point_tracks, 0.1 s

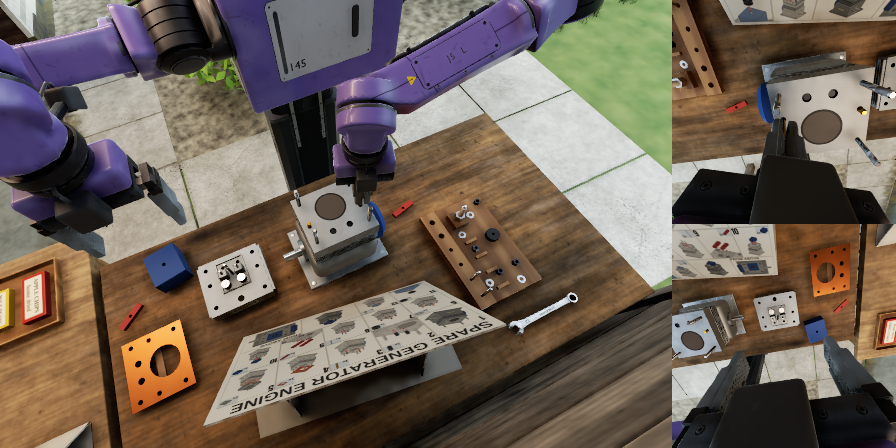R -254 5 417, 4 46 89, -91 39 -16, 94. L 48 -55 617, 4 46 89, -100 9 0, 6. Base. Camera 1539, -4 -46 -89
0: (62.4, 170.3, 0.310)
1: (179.8, 209.6, 0.426)
2: (89.8, 244.9, 0.407)
10: (363.0, 152.5, 0.511)
11: (353.9, 194.5, 0.617)
12: (367.6, 193.3, 0.617)
base: (0.000, 0.000, 0.000)

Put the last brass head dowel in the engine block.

0: (62.3, 170.6, 0.310)
1: (179.7, 209.7, 0.426)
2: (89.7, 245.1, 0.407)
10: (362.8, 155.9, 0.518)
11: (355.3, 196.8, 0.625)
12: (365.7, 195.8, 0.625)
